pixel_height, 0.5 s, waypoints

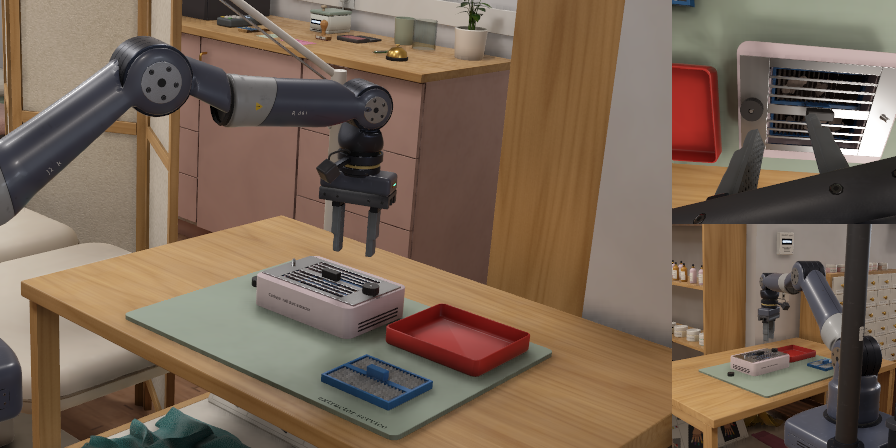R 62 557 1656, 0 100 1, -95 0 32, 42. Camera 688, 2 30 95, 100 -6 0

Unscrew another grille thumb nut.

R372259118501569500500
